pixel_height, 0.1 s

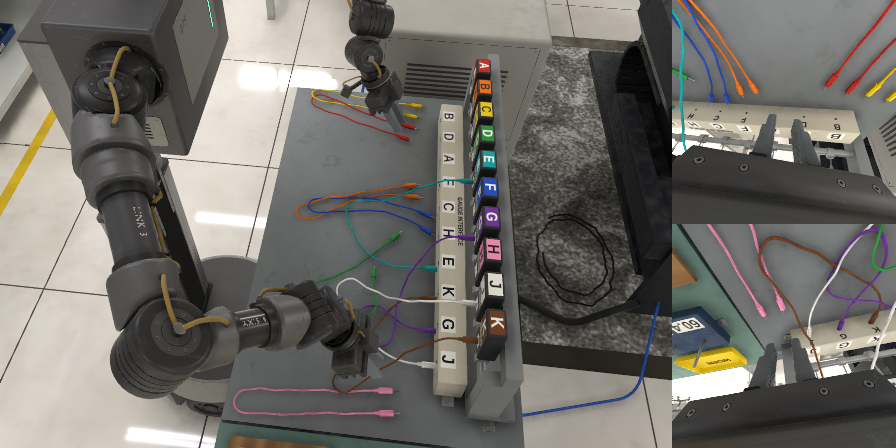R 80 1041 438, 49 87 -6, 11 0 99, 22. L 164 1044 1081, 46 87 -19, 37 1 93, 22. Base. Camera 1178, 0 81 59, 100 -1 0

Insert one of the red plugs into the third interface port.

R375364137 L391112117500504500500
